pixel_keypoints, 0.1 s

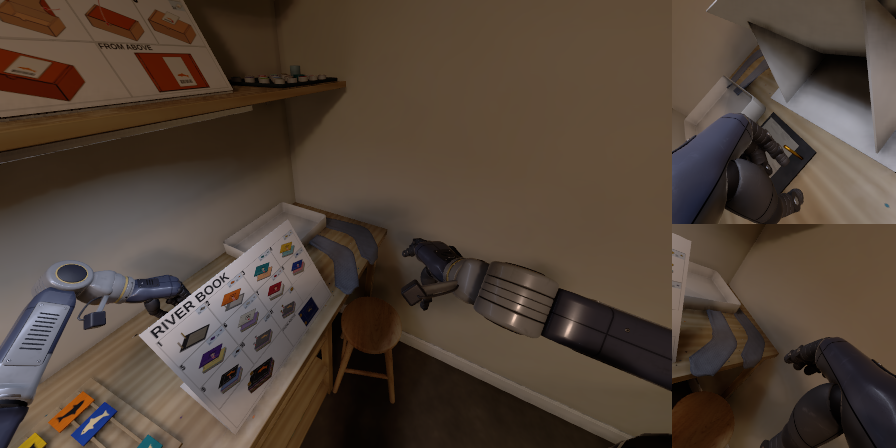R 171 113 507, -4 58 81, -10 -81 57, 96, tips 15 -12 123, 21 106 124, 4 106 125, -13 107 122, -28 104 102. L -412 233 627, 8 79 61, -77 44 -46, 16, tips 15 -25 124, 15 -68 125, 6 -43 75, -10 -40 66, -21 -39 59. Base. Camera 665, 0 -82 -57

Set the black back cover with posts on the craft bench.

R600536500t500500500 L338579550352625546366614545t499500500i500500500m500500500r500501500l500500500 B500500500
